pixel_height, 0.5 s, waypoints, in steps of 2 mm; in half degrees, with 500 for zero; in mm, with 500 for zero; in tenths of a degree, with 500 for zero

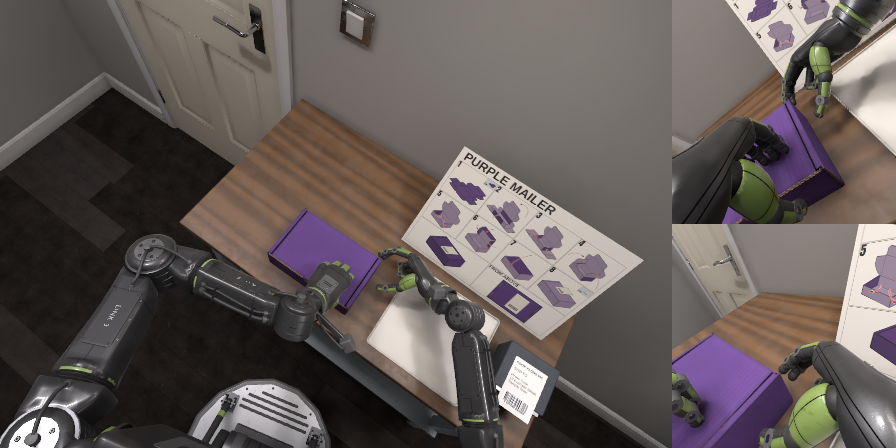R 178 901 294, -80 59 12, 16 1 99, 66, tips 15 6 125, 24 87 125, 6 87 125, -10 40 66, -21 39 60. L 62 878 232, 6 99 9, -58 11 -81, 56, tips 15 -11 124, 21 -83 126, 4 -82 126, -13 -82 122, -28 -84 110. Base. Camera 1810, 6 91 42, 100 -7 0

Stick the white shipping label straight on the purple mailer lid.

R401275458500526468467t500517500i500479500m500480500r500500499l500500500 L334288476500500500499t500500500i500501499m500500500r500500500l500500500 B500500500
